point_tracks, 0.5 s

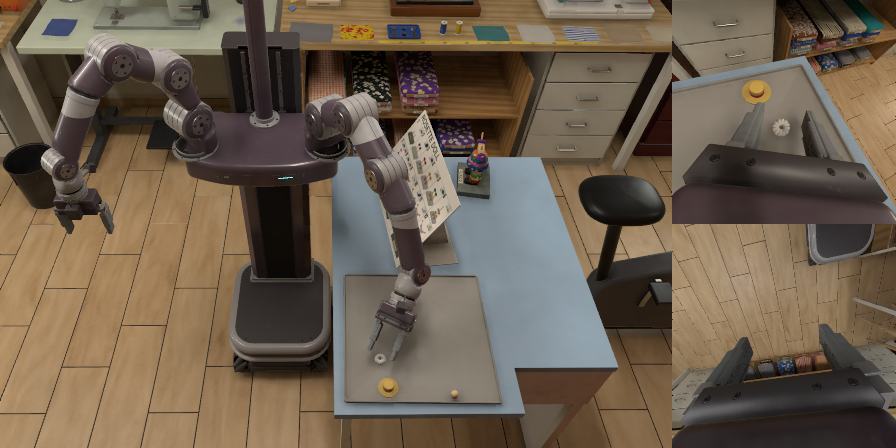R -642 9 1483, -1 66 75, 100 0 2, 94. L 120 329 1473, -38 92 1, -88 -37 31, 54. Base. Camera 1374, 1 -66 -75
0: (74.0, 194.2, 1.393)
1: (67.2, 226.3, 1.482)
2: (111.1, 226.3, 1.484)
10: (399.0, 306.9, 1.471)
11: (368.5, 343.5, 1.484)
12: (394.2, 355.8, 1.461)
base: (0.000, 0.000, 0.000)

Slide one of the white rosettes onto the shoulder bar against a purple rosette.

0: (74.0, 194.2, 1.393)
1: (67.2, 226.3, 1.482)
2: (111.2, 226.3, 1.484)
10: (397.9, 310.7, 1.487)
11: (370.1, 348.0, 1.498)
12: (390.7, 358.0, 1.479)
